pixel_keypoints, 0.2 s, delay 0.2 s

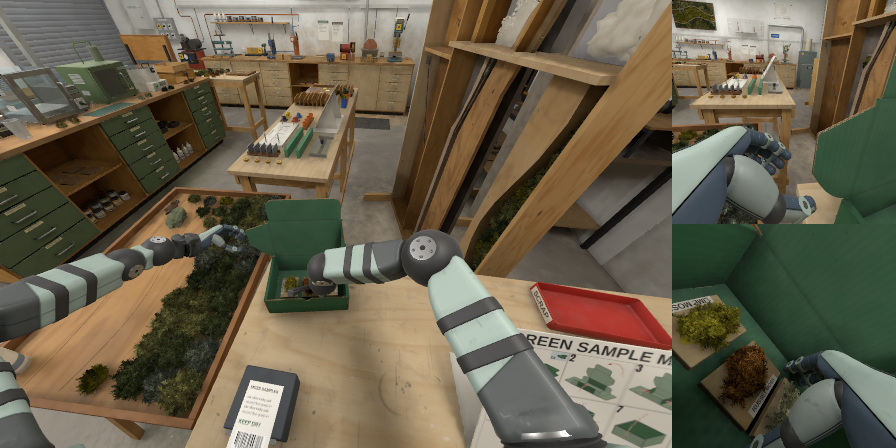R -46 199 735, 1 73 69, -5 -69 73, 81, tips 12 -11 103, 18 89 104, 3 89 105, -10 90 103. L -293 55 686, 78 38 50, 10 71 -70, 44, tips 13 -11 104, 18 -68 105, 3 -68 105, -10 -69 103. Base. Head 0 43. Camera 663, 0 -73 -68

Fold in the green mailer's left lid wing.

R483561511485612514485576504t500500500i500500500m500500500r500500500 L361505496402537501405516492t500500500i500500500m500500500r500500500 B500500500
